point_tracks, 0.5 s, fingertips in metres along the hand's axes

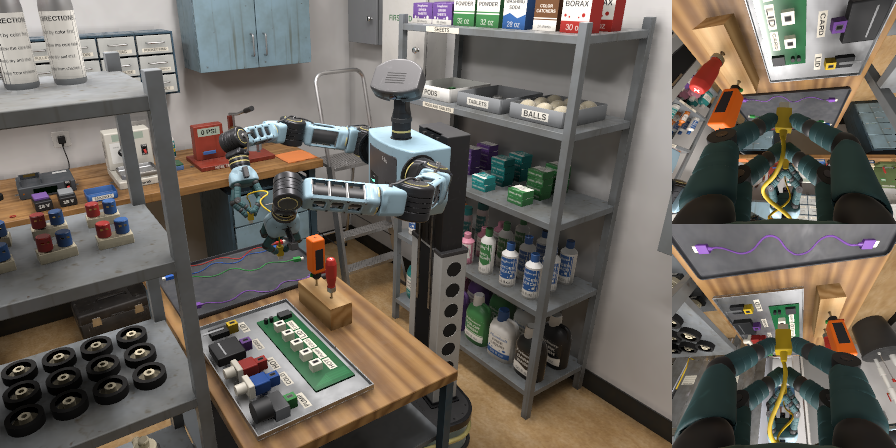R -247 -37 1577, 25 96 -12, 90 -19 38, 10, tips 19 -13 129, 19 13 130, -19 5 128, -19 -5 128. L -147 49 1376, -18 55 82, -92 20 -34, 10, tips 19 13 129, 19 -13 130, -19 -4 130, -19 4 130. Base. Camera 884, -2 -91 -40
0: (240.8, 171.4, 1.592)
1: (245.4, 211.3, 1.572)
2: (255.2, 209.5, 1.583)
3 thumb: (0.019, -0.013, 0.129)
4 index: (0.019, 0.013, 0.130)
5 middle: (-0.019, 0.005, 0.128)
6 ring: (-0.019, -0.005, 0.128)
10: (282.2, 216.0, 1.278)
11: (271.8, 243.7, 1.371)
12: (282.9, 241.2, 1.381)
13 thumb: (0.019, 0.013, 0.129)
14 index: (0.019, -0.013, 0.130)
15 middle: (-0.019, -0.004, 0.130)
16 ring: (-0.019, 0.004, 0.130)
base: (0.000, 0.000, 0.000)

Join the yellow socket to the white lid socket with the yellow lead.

0: (241.1, 171.3, 1.592)
1: (247.2, 211.0, 1.574)
2: (253.8, 209.7, 1.581)
3 thumb: (0.019, 0.016, 0.112)
4 index: (0.019, -0.031, 0.091)
5 middle: (-0.019, -0.034, 0.093)
6 ring: (-0.019, 0.034, 0.093)
10: (282.6, 215.9, 1.278)
11: (274.0, 243.2, 1.372)
12: (281.5, 241.5, 1.379)
13 thumb: (0.019, -0.018, 0.110)
14 index: (0.019, 0.032, 0.092)
15 middle: (-0.019, 0.037, 0.090)
16 ring: (-0.019, -0.037, 0.090)
base: (0.014, -0.006, 0.124)
